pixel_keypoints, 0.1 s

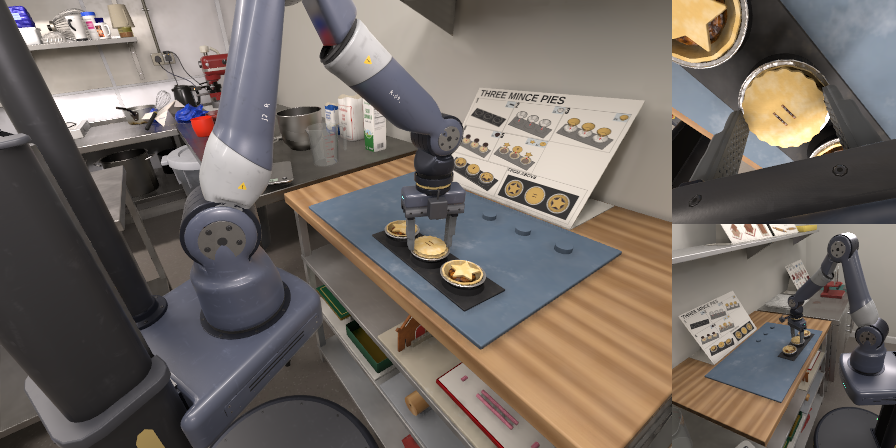R 194 36 672, 9 86 50, 100 -9 -3, 65. Base. Camera 437, -9 -86 -49

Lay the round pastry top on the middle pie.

R595446501568527501615522500
